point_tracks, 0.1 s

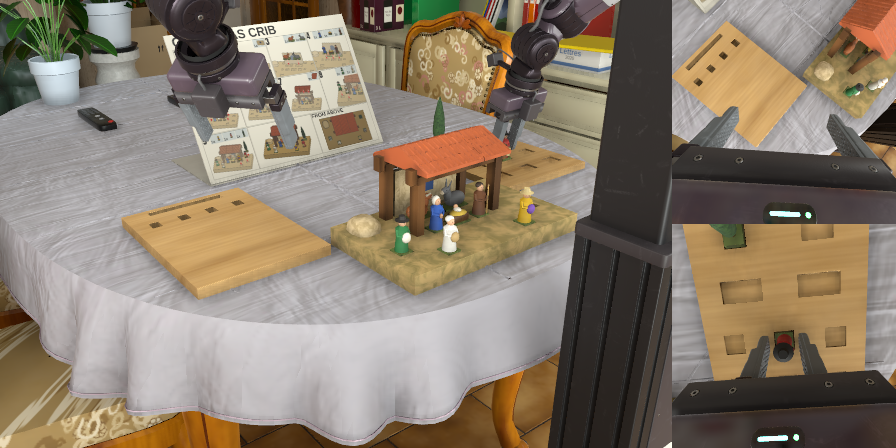R 334 -158 1382, -13 80 59, 82 -25 52, 35. L -115 -116 888, 20 56 80, 94 12 -32, 110. Base. Camera 1252, -2 -91 -42
0: (519.7, 88.8, 1.311)
1: (492.8, 146.3, 1.368)
2: (512.0, 140.9, 1.396)
10: (212.9, 62.9, 0.791)
11: (291.9, 136.5, 0.867)
12: (200.7, 128.8, 0.909)
base: (0.000, 0.000, 0.000)

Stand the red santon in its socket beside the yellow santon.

0: (520.0, 88.8, 1.311)
1: (499.2, 144.5, 1.377)
2: (506.2, 142.6, 1.388)
10: (213.1, 62.8, 0.791)
11: (292.1, 136.4, 0.867)
12: (200.9, 128.7, 0.909)
